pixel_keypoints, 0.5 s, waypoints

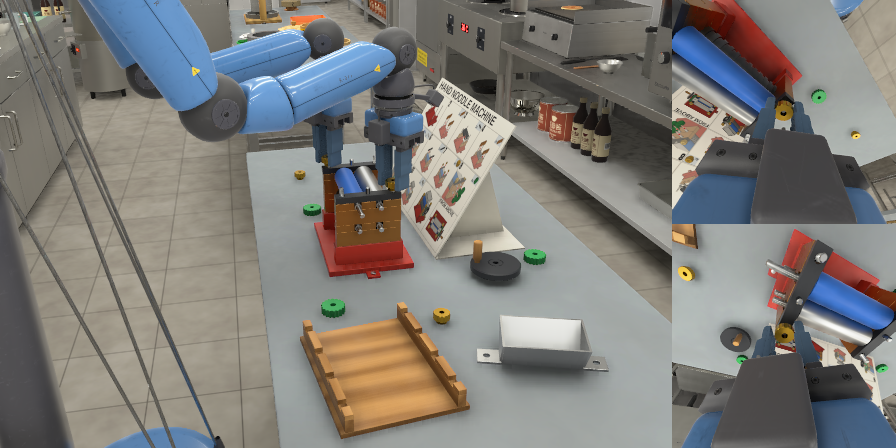R 101 -77 1186, 3 90 43, -68 -29 67, 30. L -15 -129 1312, 4 90 42, -68 -29 67, 25. Base. Camera 600, -4 -91 -42

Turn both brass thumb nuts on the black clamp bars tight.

R556335499568439497545428500 L488309500482395502500404497 B500500500
